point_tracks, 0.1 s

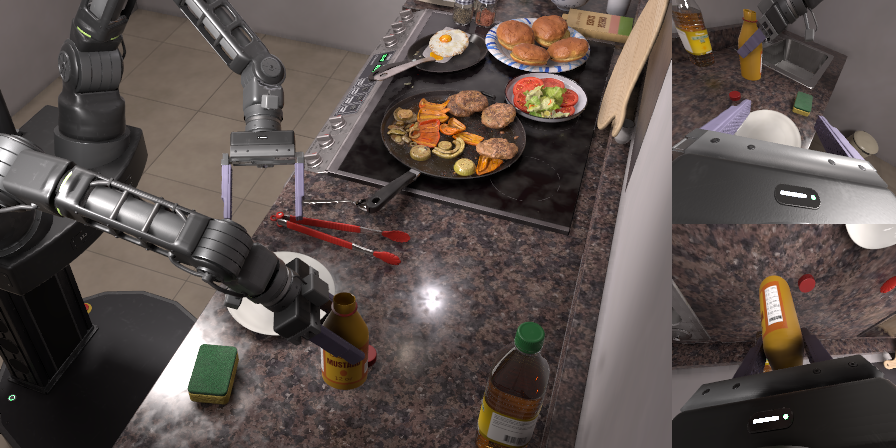R 24 170 1129, 67 52 54, -4 -69 72, 55. L -124 -19 1291, 3 96 -29, -100 3 -2, 110. Camera 1065, -1 -71 -70
0: (295.7, 299.4, 1.064)
1: (352.7, 357.2, 1.102)
2: (350.0, 316.7, 1.156)
10: (262.4, 147.2, 1.327)
11: (224.5, 212.9, 1.290)
12: (300.5, 211.0, 1.292)

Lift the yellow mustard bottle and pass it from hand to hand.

0: (271.1, 287.5, 1.057)
1: (332.2, 338.0, 1.105)
2: (323.1, 300.5, 1.156)
10: (267.7, 148.4, 1.321)
11: (226.4, 212.9, 1.287)
12: (302.3, 213.9, 1.284)
